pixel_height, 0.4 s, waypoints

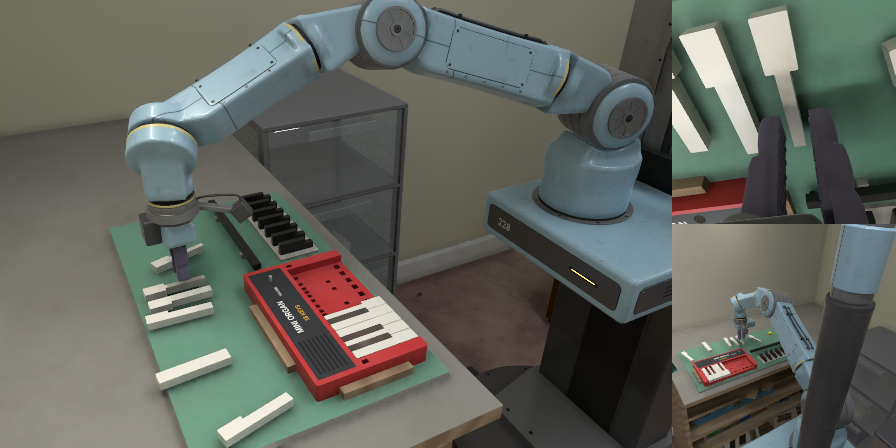R -217 466 687, 0 100 0, -46 0 89, 14. Base. Camera 514, 0 49 87, 100 0 0

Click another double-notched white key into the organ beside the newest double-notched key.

R182277035500500499500 B500500500
